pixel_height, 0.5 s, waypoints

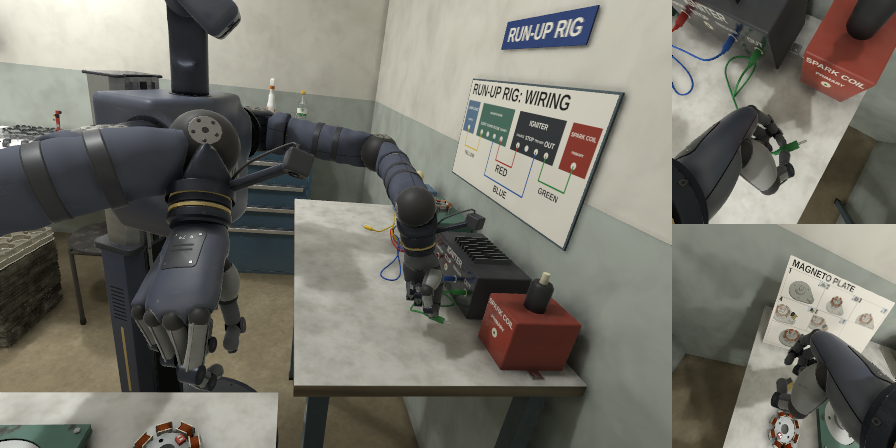R -78 275 284, 25 97 -3, -13 0 -99, 11, tips 17 28 106, 17 66 107, 6 43 74, -10 40 66, -21 39 59. L 228 425 598, 1 79 -61, -43 -54 -72, 1, tips 17 -35 106, 19 -56 108, 7 -45 63, -10 -43 56, -22 -42 51. Base. Camera 494, 4 38 92, 99 -11 0

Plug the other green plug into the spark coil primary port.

R224366219500500500501t500500500i500500500m500500500r500500500l500500500 L450325064477434505499t500494497i501506497m500500500r500500500l500500500 B500500500
